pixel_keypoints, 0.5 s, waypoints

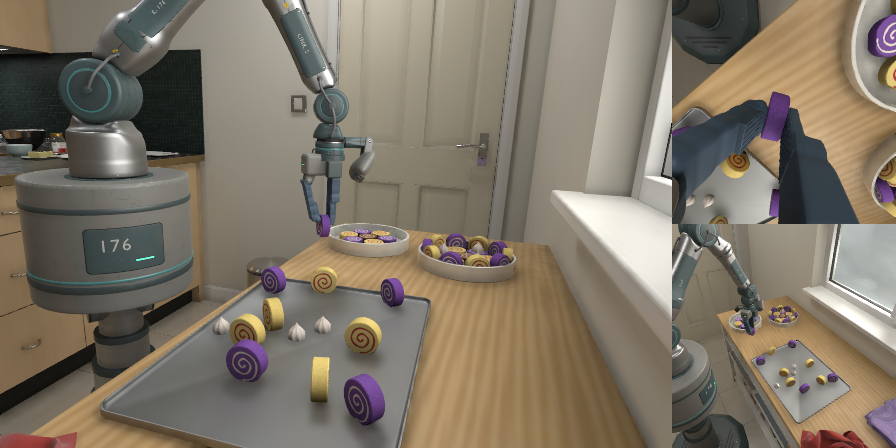R -19 -12 993, -3 97 22, 95 -4 32, 19. Base. Camera 335, 3 -97 -23

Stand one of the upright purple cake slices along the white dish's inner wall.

R504416646497484646508483642 B500500500
